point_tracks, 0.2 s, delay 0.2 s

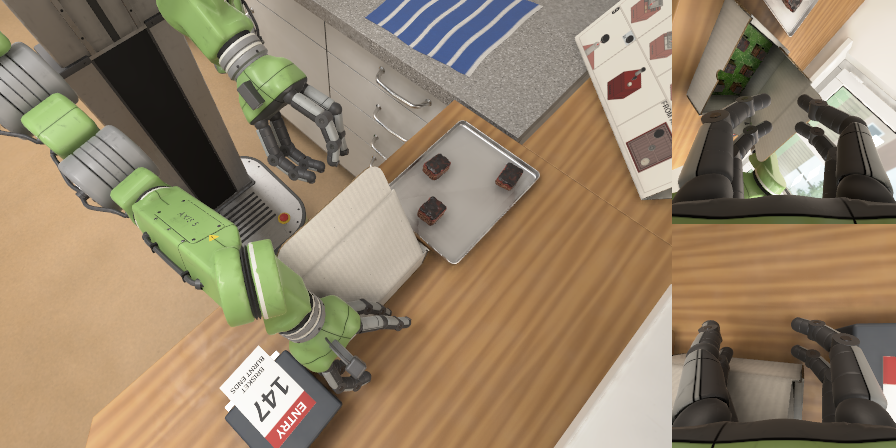R 39 197 566, 51 55 67, -63 76 -15, 80, tips 18 -80 145, 18 16 147, -18 16 147, -18 -74 146. L -17 -87 530, 61 76 22, 71 -41 -57, 29, tips 18 22 147, 18 -22 147, -18 -22 147, -18 22 147. Base. Camera 652, -4 -42 -91
0: (318.0, 327.6, 0.486)
1: (382.5, 330.2, 0.574)
2: (340.5, 386.0, 0.558)
3: (0.018, -0.080, 0.145)
4: (0.018, 0.016, 0.147)
5: (-0.018, 0.016, 0.147)
6: (-0.018, -0.074, 0.146)
10: (265.6, 86.0, 0.503)
11: (335.4, 150.1, 0.516)
12: (310.7, 168.0, 0.543)
13: (0.018, 0.022, 0.147)
14: (0.018, -0.022, 0.147)
15: (-0.018, -0.022, 0.147)
16: (-0.018, 0.022, 0.147)
base: (0.000, 0.000, 0.000)

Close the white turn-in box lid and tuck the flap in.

0: (317.9, 327.9, 0.486)
1: (382.5, 330.6, 0.574)
2: (340.5, 386.3, 0.559)
3: (0.018, -0.079, 0.145)
10: (244.0, 109.0, 0.465)
11: (313.8, 183.5, 0.468)
12: (299.8, 190.3, 0.512)
13: (0.018, 0.021, 0.146)
14: (0.018, -0.023, 0.147)
